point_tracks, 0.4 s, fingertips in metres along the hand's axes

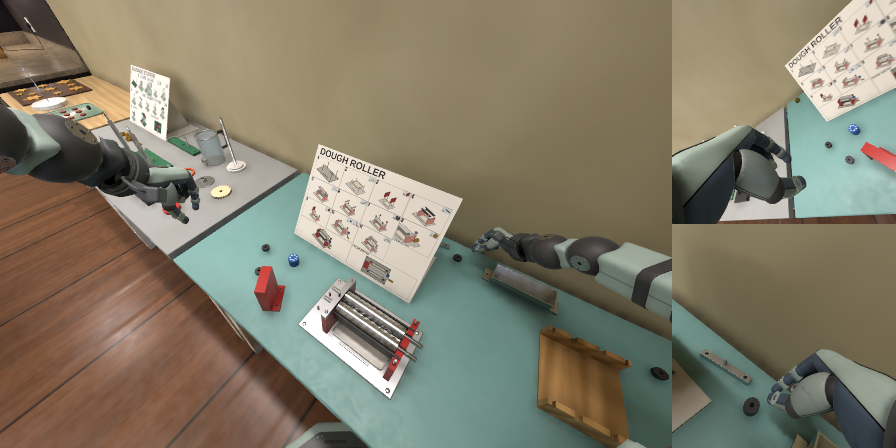R 395 65 695, -44 45 78, 46 -63 62, 0, tips 13 33 104, 14 44 105, 6 37 61, -8 34 54. L -271 -24 455, 0 70 72, -16 71 -69, 12, tips 13 -22 105, 13 -56 105, 5 -37 62, -8 -34 55. Base. Camera 1481, 0 -70 -71
0: (518.4, 227.7, 0.602)
1: (474.7, 248.5, 0.689)
2: (475.5, 243.6, 0.701)
3 thumb: (0.013, 0.033, 0.104)
4 index: (0.014, 0.044, 0.105)
5 middle: (0.006, 0.037, 0.061)
6 ring: (-0.008, 0.034, 0.054)
10: (154.3, 151.2, 0.369)
11: (183.2, 216.2, 0.444)
12: (193.1, 204.5, 0.466)
13 thumb: (0.013, -0.022, 0.105)
14 index: (0.013, -0.056, 0.105)
15 middle: (0.005, -0.037, 0.062)
16 ring: (-0.008, -0.034, 0.055)
base: (0.000, 0.000, 0.000)

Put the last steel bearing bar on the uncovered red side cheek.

0: (485.3, 218.9, 0.656)
1: (448.1, 241.0, 0.738)
2: (450.4, 232.9, 0.761)
3 thumb: (0.013, 0.019, 0.104)
4 index: (0.012, 0.060, 0.105)
5 middle: (0.006, 0.037, 0.063)
6 ring: (-0.008, 0.034, 0.056)
10: (154.6, 151.2, 0.371)
11: (183.3, 216.0, 0.445)
12: (193.3, 204.2, 0.468)
16 ring: (-0.008, -0.034, 0.054)
